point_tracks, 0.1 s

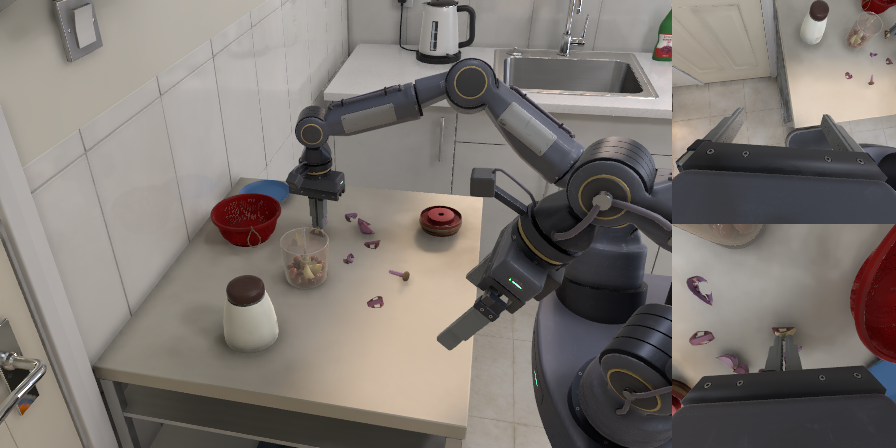R -37 -5 1328, 4 85 53, -92 -17 34, 3. L 150 94 705, -46 60 65, 43 -50 76, 110. Base. Camera 1610, -3 -85 -53
0: (315.2, 171.8, 1.264)
1: (323.1, 221.7, 1.324)
2: (313.3, 219.9, 1.332)
10: (534.2, 244.5, 0.627)
11: (478.1, 272.7, 0.754)
12: (448.1, 339.6, 0.656)
base: (0.000, 0.000, 0.000)

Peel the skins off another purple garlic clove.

0: (313.3, 165.6, 1.254)
1: (329.9, 217.7, 1.306)
2: (303.2, 212.9, 1.328)
10: (533.5, 244.4, 0.627)
11: (477.5, 272.5, 0.755)
12: (447.4, 339.4, 0.657)
